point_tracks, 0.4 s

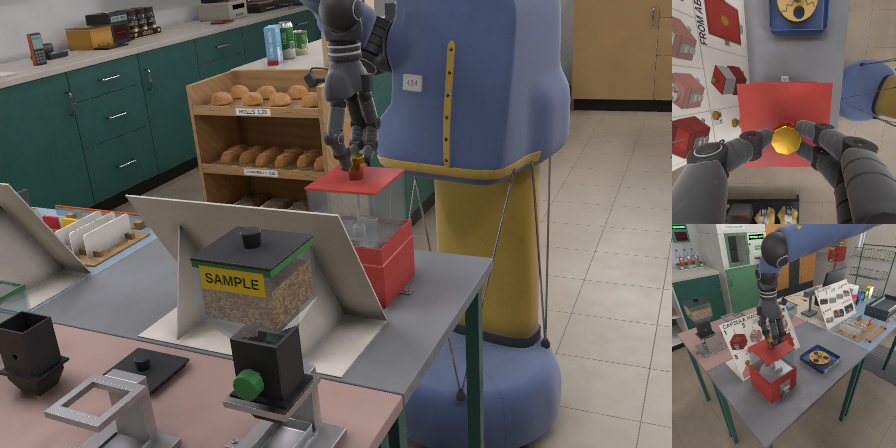R 31 -128 1366, 8 93 36, 51 -35 79, 28, tips 0 -26 176, 15 25 178, -15 26 178. Base. Camera 654, -9 -93 -36
0: (346.6, 90.6, 1.323)
1: (345.3, 158.0, 1.347)
2: (357.9, 150.8, 1.385)
3: (0.000, -0.026, 0.176)
4: (0.015, 0.025, 0.178)
5: (-0.015, 0.026, 0.178)
base: (0.000, 0.000, 0.000)

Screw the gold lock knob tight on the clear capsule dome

0: (347.0, 90.6, 1.323)
1: (343.4, 155.6, 1.364)
2: (360.6, 153.0, 1.370)
3: (0.000, -0.003, 0.167)
4: (0.015, 0.008, 0.172)
5: (-0.015, 0.009, 0.172)
